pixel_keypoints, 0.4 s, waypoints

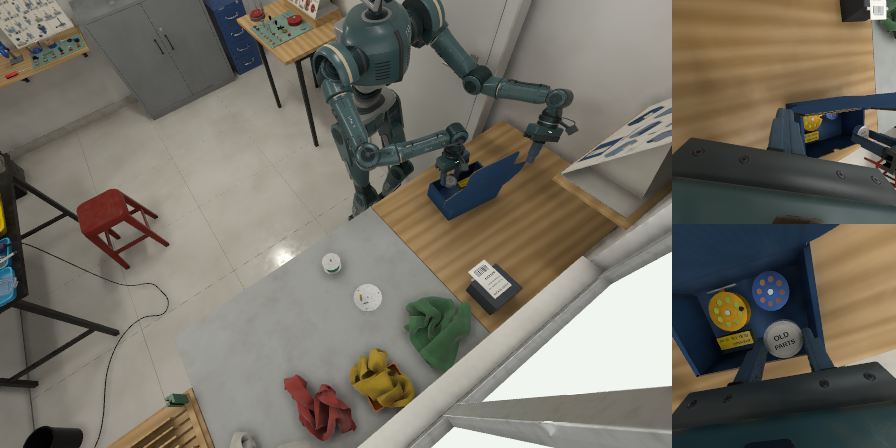R 436 -171 1214, 17 61 77, -90 41 -12, 47. L 702 -234 1142, -13 84 53, -97 0 -24, 0. Base. Camera 1116, -11 -51 -86

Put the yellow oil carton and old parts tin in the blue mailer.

R615396500618428499605436501 L708353500689402498695403500 B500500500
